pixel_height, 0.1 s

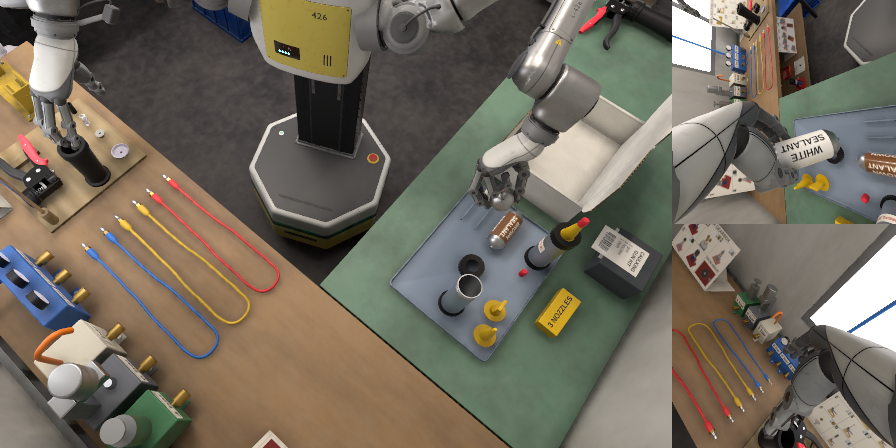R -440 699 525, 0 100 0, -29 0 -96, 104, tips 9 -10 133, 25 112 135, 7 113 135, -11 113 131. L 355 801 419, 24 84 -48, 97 -26 3, 38, tips 14 -22 134, 26 -77 135, 7 -77 135, -11 -47 60. Base. Camera 1057, 3 91 41, 100 -3 0

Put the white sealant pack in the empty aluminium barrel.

R086115358500500500500 L498204266484492503485t502468490i497516496m499515495r500501500 B500500500
